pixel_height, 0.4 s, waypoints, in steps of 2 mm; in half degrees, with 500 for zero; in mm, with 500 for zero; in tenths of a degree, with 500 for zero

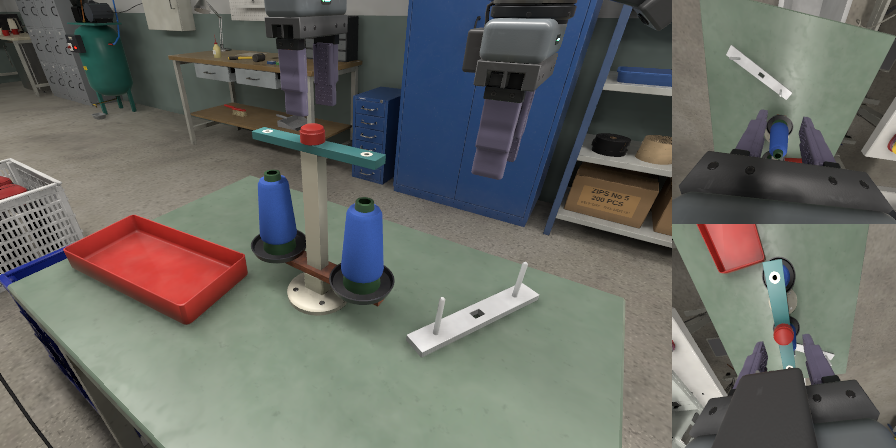R -31 104 473, 0 100 0, 54 0 84, 52. L 164 134 350, 0 100 0, -57 0 -82, 46. Base. Camera 1171, 0 52 85, 100 1 0

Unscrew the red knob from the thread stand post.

R312115523 L496155519 B500500500
